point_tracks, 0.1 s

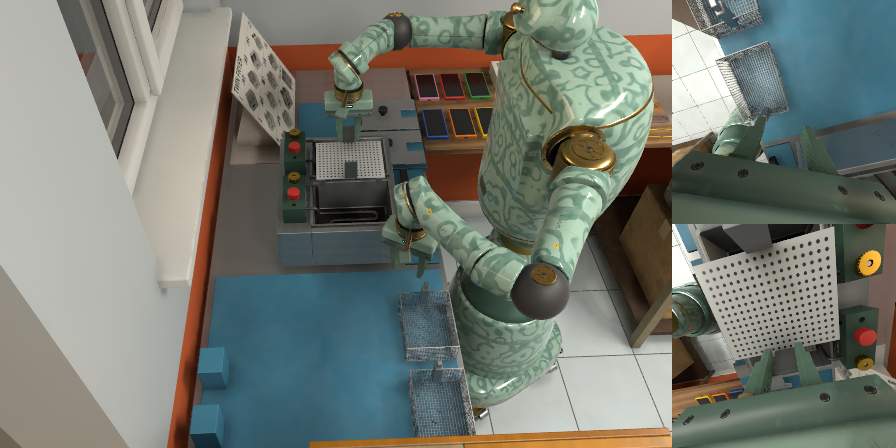R 31 -221 1483, 1 66 75, -100 4 -1, 30. L 155 92 1293, 2 67 75, -88 -34 32, 50. Base. Camera 1226, -1 -66 -75
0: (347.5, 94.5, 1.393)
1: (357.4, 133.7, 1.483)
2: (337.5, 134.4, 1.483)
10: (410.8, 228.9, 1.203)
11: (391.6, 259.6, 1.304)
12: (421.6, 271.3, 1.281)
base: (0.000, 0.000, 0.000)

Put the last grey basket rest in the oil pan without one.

0: (352.2, 110.7, 1.372)
1: (359.7, 149.8, 1.462)
2: (343.7, 150.4, 1.461)
10: (410.9, 228.8, 1.203)
11: (391.7, 259.4, 1.304)
12: (421.6, 271.2, 1.281)
